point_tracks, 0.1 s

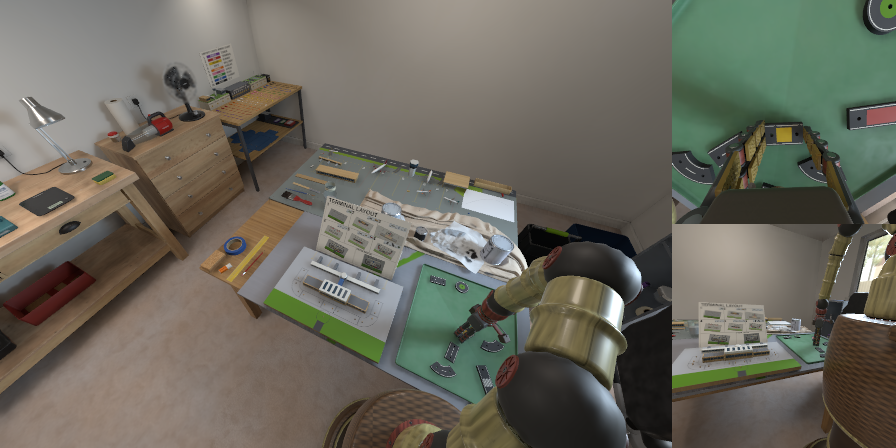R 528 438 962, 0 68 73, 91 -30 28, 59. Base. Camera 1048, 0 -68 -73
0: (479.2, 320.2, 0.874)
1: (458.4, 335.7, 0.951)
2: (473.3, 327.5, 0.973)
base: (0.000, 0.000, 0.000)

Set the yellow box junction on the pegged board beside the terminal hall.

0: (481.7, 315.3, 0.845)
1: (460.7, 331.1, 0.923)
2: (474.7, 324.0, 0.942)
